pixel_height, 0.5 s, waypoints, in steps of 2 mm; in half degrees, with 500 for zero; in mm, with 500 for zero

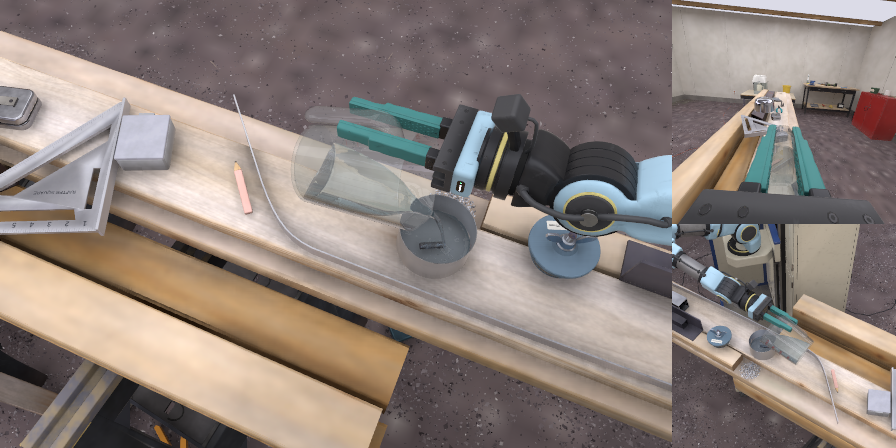R 12 468 356, -91 7 40, 40 1 91, 22. Camera 1599, -2 90 44, 100 2 0

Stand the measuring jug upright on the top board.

R285119545473500438478
